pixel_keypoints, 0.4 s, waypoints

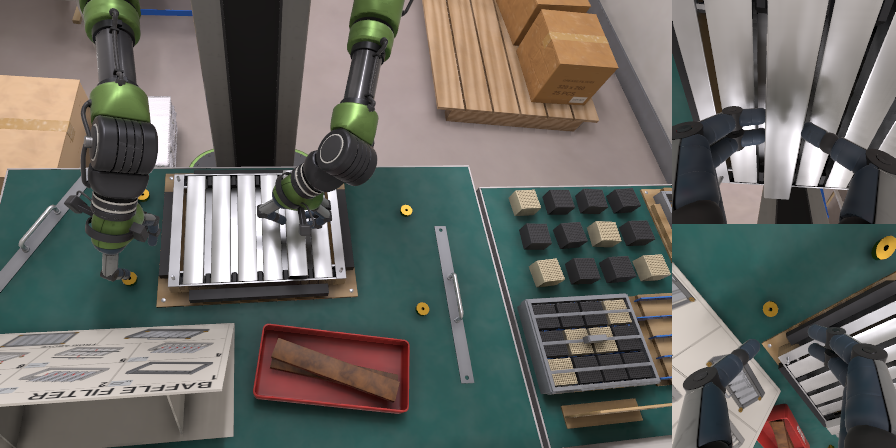R -344 52 804, -14 45 88, 33 -82 47, 53, tips 0 -36 146, 12 34 147, -12 35 147. L -83 -3 934, -14 45 88, -99 2 -16, 31, tips 0 24 128, 12 -24 130, -12 -24 130. Base. Camera 877, 14 -45 -88

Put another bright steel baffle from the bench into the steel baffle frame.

R281497500t500500500i500501500m500500500 L462448510449498508467497505t500493497i500506498m500506498 B500500500
